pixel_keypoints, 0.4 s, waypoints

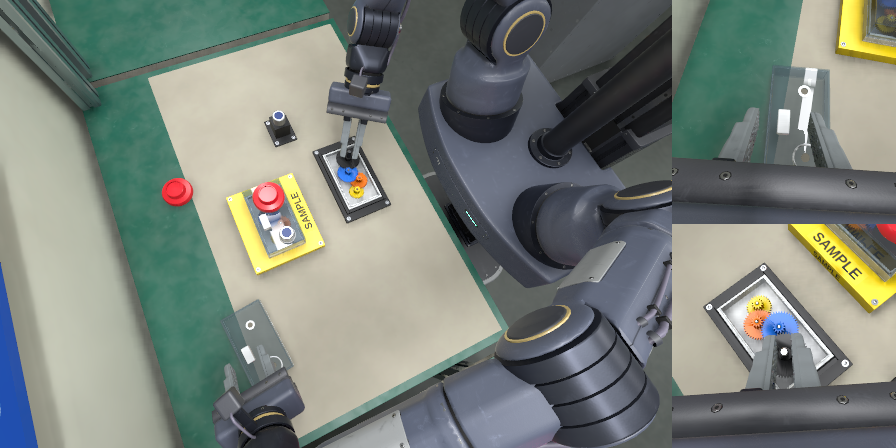R 27 -147 702, -15 81 56, -98 -17 -2, 13. L -142 223 559, -39 -32 86, 86 -47 22, 46. Camera 687, 7 -30 -95

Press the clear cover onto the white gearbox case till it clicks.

R518257423516365427483349430 L427776572416688550406698568
